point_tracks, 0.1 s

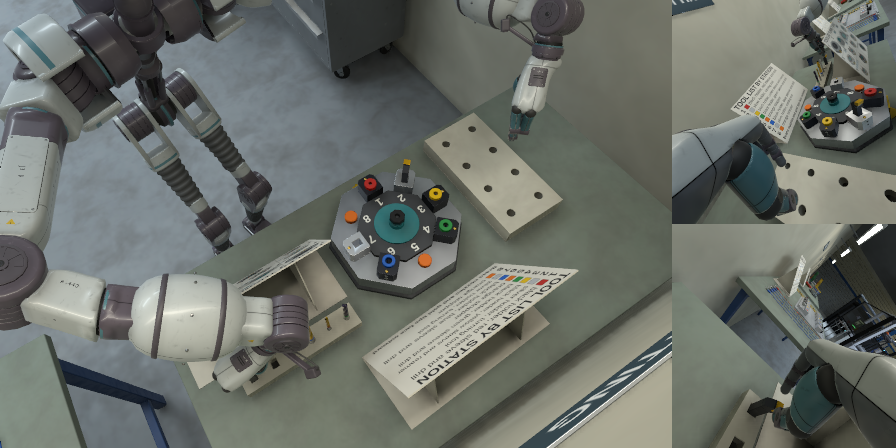R -200 313 1026, -11 28 95, -84 48 -24, 12, tips 22 35 153, 23 81 155, 9 54 93. L 430 -238 1142, 7 47 88, 25 -86 44, 24, tips 22 -27 153, 22 -89 155, 8 -54 92. Base. Camera 1164, -7 -46 -89
0: (238.1, 368.8, 0.911)
1: (249.1, 363.7, 1.030)
2: (236.1, 371.9, 1.022)
3: (0.022, 0.035, 0.153)
4: (0.023, 0.081, 0.155)
5: (0.009, 0.054, 0.093)
10: (527.9, 88.2, 1.036)
11: (514.2, 117.1, 1.152)
12: (512.7, 131.1, 1.133)
13: (0.022, -0.027, 0.153)
14: (0.022, -0.089, 0.155)
15: (0.008, -0.054, 0.092)
base: (0.000, 0.000, 0.000)

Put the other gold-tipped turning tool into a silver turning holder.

0: (240.3, 372.0, 0.928)
1: (251.1, 366.6, 1.046)
2: (238.1, 374.6, 1.039)
3: (0.022, 0.036, 0.153)
4: (0.023, 0.080, 0.155)
5: (0.008, 0.055, 0.093)
10: (527.9, 88.5, 1.037)
11: (514.3, 117.3, 1.152)
12: (512.7, 131.3, 1.133)
14: (0.023, -0.089, 0.155)
15: (0.008, -0.054, 0.093)
